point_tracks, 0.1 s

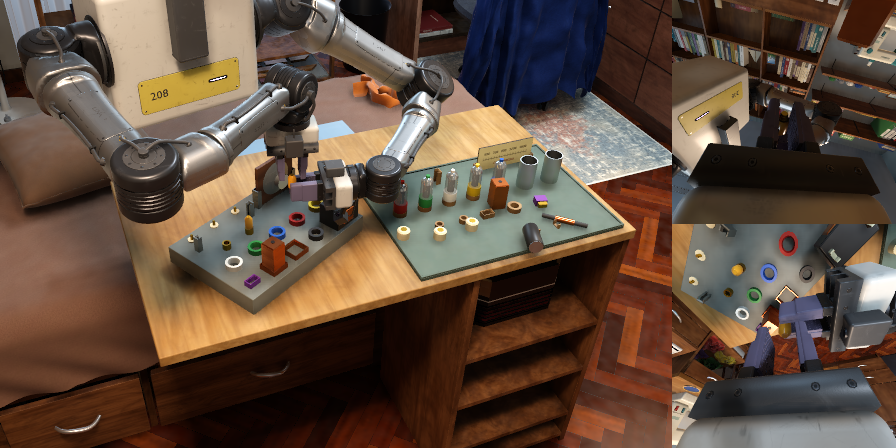R -85 -103 1439, -3 78 62, 98 -10 17, 29. L -78 -69 1468, -98 11 -15, 19 62 -77, 14. Base. Camera 1829, 1 -78 -62
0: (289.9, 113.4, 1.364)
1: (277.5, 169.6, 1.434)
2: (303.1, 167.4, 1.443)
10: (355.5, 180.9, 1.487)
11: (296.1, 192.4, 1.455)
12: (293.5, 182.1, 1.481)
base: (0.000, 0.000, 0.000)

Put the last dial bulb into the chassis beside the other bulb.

0: (290.0, 118.1, 1.370)
1: (277.7, 173.9, 1.441)
2: (303.1, 171.8, 1.449)
10: (355.5, 180.9, 1.487)
11: (295.6, 190.2, 1.460)
12: (294.1, 184.1, 1.476)
